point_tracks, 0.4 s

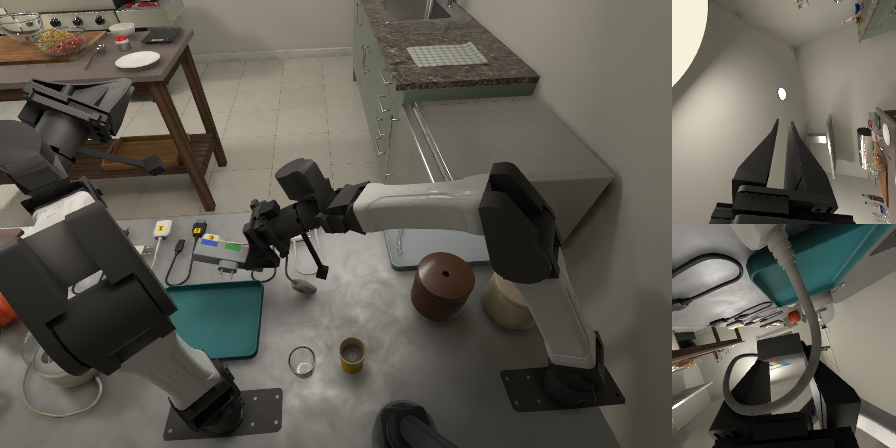R -168 68 650, -89 36 27, 3 64 -77, 44. L -337 -219 524, 22 -93 31, -40 20 89, 15. Camera 640, -3 -67 -74
0: (303.2, 236.1, 0.619)
1: (253.8, 246.1, 0.675)
2: (248.3, 268.9, 0.626)
10: (92.4, 151.1, 0.487)
11: (127.7, 93.4, 0.540)
12: (123.9, 80.9, 0.509)

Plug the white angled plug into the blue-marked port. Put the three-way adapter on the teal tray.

0: (268.8, 270.1, 0.597)
1: (230.8, 283.0, 0.669)
2: (224.4, 305.7, 0.630)
